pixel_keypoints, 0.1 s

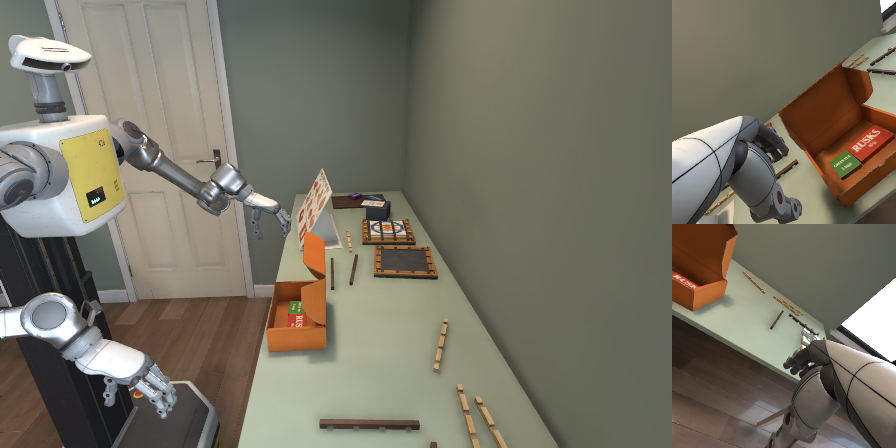R -383 343 726, 2 92 39, 99 2 -11, 104, tips 9 -10 133, 25 113 134, 7 113 136, -12 114 131. L -211 35 1218, 13 92 38, -99 10 8, 65, tips 12 -11 134, 25 -91 136, 7 -91 136, -11 -91 131. Base. Camera 1524, -2 -92 -39

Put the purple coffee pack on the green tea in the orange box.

R291687500t500501501m500500500 L428439537423491537450487534t500500500i500500500m500500500r500500500
